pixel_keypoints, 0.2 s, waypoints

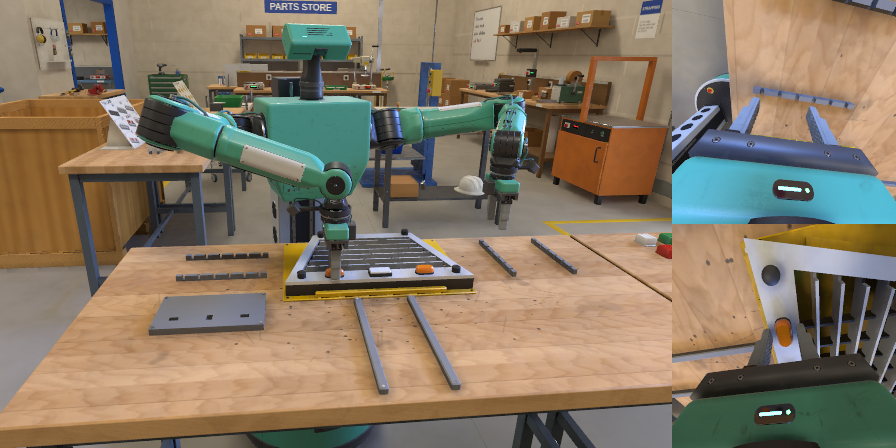R -3 104 1053, -1 94 34, -11 -34 93, 36. L 440 -10 1273, -1 94 34, 10 34 -94, 70. Base. Camera 509, 1 -94 -34

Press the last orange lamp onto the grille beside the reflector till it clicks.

R498478492499561492496546493 L664430500 B500500500
